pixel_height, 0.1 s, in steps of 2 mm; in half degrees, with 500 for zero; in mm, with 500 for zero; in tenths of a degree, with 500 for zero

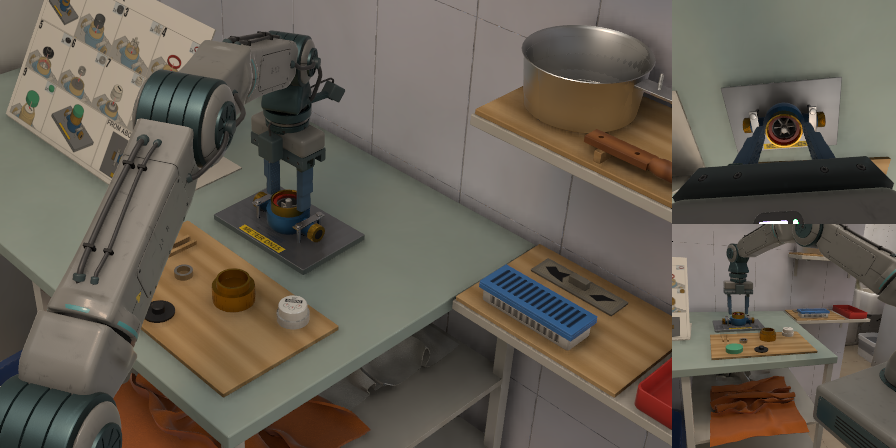R -56 919 1409, 0 100 0, 71 -1 -70, 55. Base. Camera 1786, 1 57 82, 100 -2 0

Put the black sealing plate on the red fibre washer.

R287189437 B500500500
